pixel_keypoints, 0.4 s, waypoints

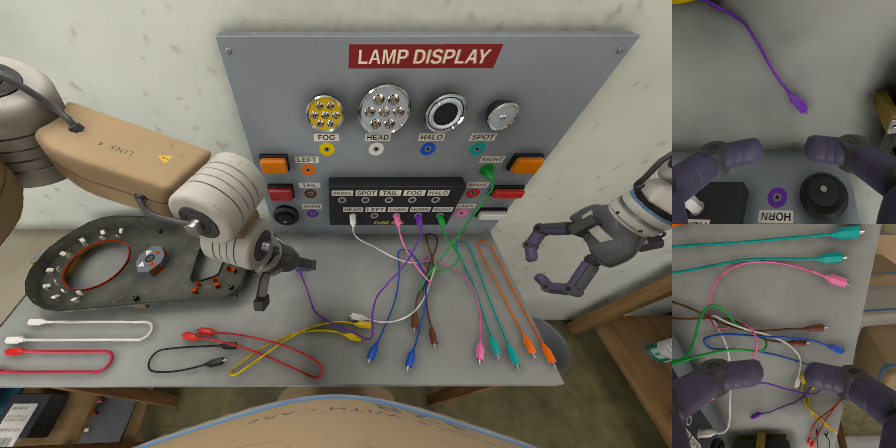R 344 81 448, -29 59 76, -12 76 -64, 25, tips 0 -21 130, 0 21 131. L -100 93 544, 9 32 94, -99 -2 10, 26, tips 0 21 130, 0 -21 131. Base. Head 0 50. Camera 1467, 0 -63 -77

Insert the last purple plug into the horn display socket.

R768510498689553495698582502t500500500i500500500 L457548637447554605468544629i500499500 B500500500
